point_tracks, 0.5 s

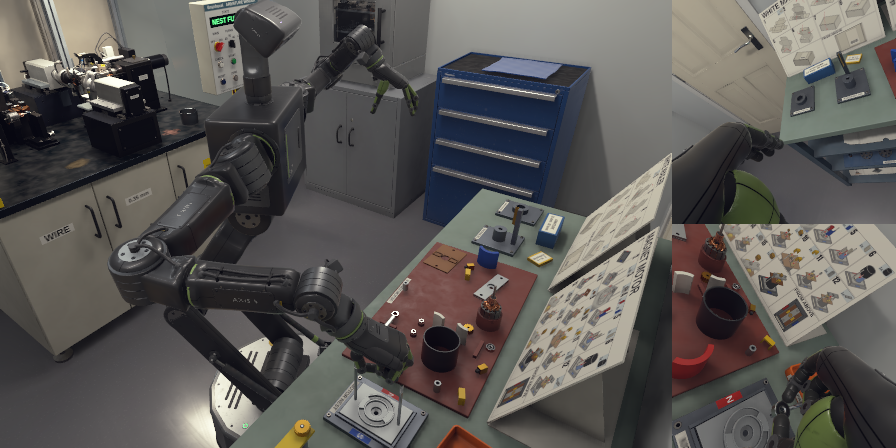R 80 262 823, 1 84 54, 100 1 -3, 5, tips 18 32 106, 18 60 108, 7 45 63, -10 43 56, -22 42 51. L 171 -338 1412, 1 85 53, -99 -7 13, 96, tips 15 12 123, 21 -106 124, 4 -106 125, -13 -107 122, -28 -104 102. Base. Camera 775, -1 -85 -53
0: (384.5, 323.3, 0.758)
1: (373.9, 373.3, 0.823)
2: (388.5, 373.6, 0.822)
3: (0.018, 0.032, 0.106)
4: (0.018, 0.060, 0.108)
5: (0.007, 0.045, 0.063)
6: (-0.010, 0.043, 0.056)
7: (-0.022, 0.042, 0.051)
10: (394.4, 68.9, 1.348)
11: (372.7, 109.1, 1.420)
12: (411.7, 110.6, 1.404)
13: (0.015, 0.012, 0.123)
14: (0.021, -0.106, 0.124)
15: (0.004, -0.106, 0.125)
16: (-0.013, -0.107, 0.122)
17: (-0.028, -0.104, 0.102)
base: (0.000, 0.000, 0.000)

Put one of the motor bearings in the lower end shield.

0: (377.4, 361.6, 0.793)
1: (369.1, 407.0, 0.858)
2: (380.2, 407.3, 0.857)
3: (0.018, 0.034, 0.104)
4: (0.018, 0.055, 0.105)
7: (-0.021, 0.042, 0.051)
10: (394.6, 68.9, 1.348)
11: (372.9, 109.1, 1.420)
12: (411.9, 110.7, 1.405)
